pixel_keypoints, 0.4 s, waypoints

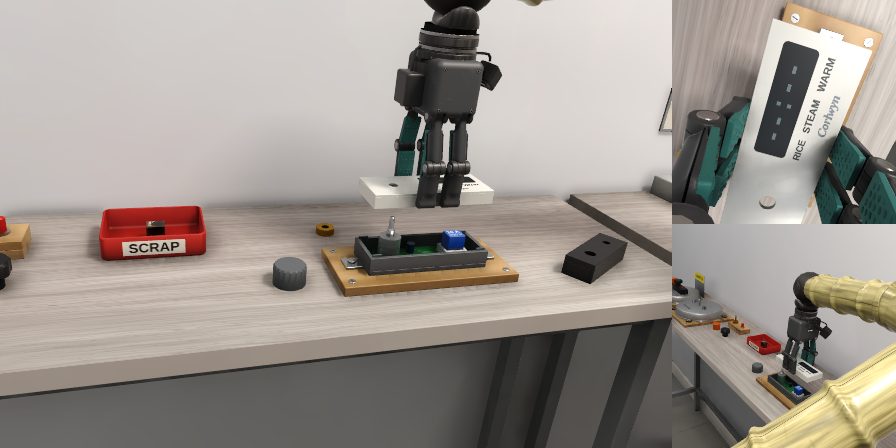R 107 -49 697, -8 91 41, 28 41 -87, 57. Camera 1183, 7 -91 -40

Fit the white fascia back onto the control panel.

R607301477579440476606474479
